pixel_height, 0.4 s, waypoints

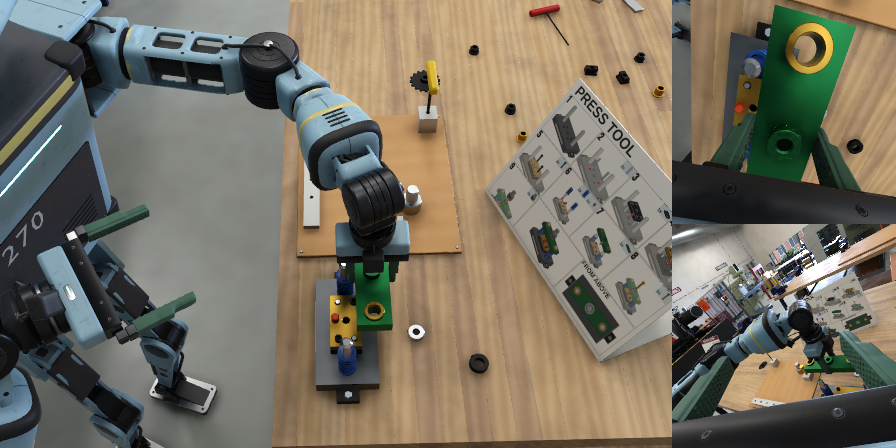R -222 647 411, 83 9 56, 50 33 -80, 110. L 35 942 558, 1 100 0, 100 -1 1, 56. Base. Camera 1102, -2 82 57, 100 3 0

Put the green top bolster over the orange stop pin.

R160257454 L344291150500502499490 B500500500
